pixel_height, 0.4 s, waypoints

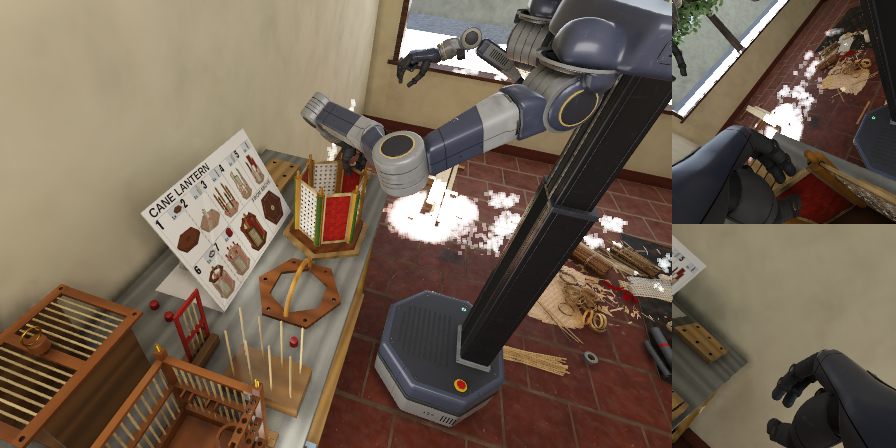R 282 399 1263, -36 93 4, -93 -36 9, 19, tips 15 30 124, 24 64 126, 7 64 125, -10 40 66, -22 39 59. L 98 539 878, 7 100 5, -76 8 -65, 18, tips 15 -30 124, 24 -63 125, 7 -64 126, -10 -41 63, -22 -39 57. Base. Camera 735, 6 65 76, 100 -9 0

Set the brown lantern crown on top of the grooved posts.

R405080337500500500501t500500500i500500500m500500500r500500499l500500500 L350158248500487500512t500506500i500494500m500494500r500500502l500500503 B500500500
